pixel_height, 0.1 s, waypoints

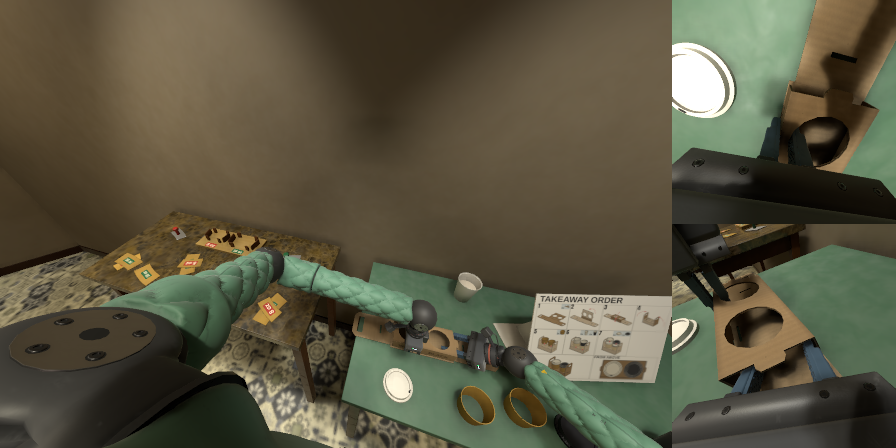R 406 857 372, -73 48 49, 56 0 83, 50. L 253 843 353, 0 100 0, 25 0 97, 12. Base. Camera 874, 0 63 78, 100 0 0

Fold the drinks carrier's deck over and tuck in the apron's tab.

R445342008499500499500 L407344031500499500495 B500500500
